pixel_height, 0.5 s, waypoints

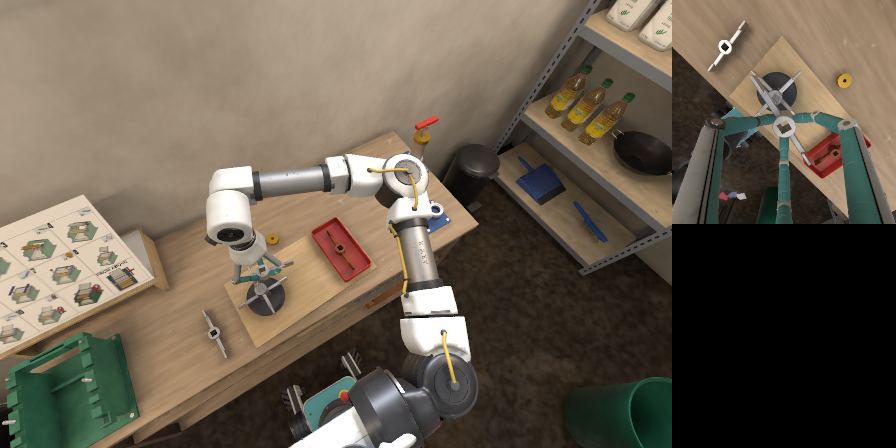R -198 791 277, 0 100 0, 64 0 77, 30, tips 0 -21 198, 19 11 199, -18 11 199. Camera 1002, 0 88 47, 100 0 0

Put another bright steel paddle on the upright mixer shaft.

R250276217500472500485t500517495i476485490m524486491
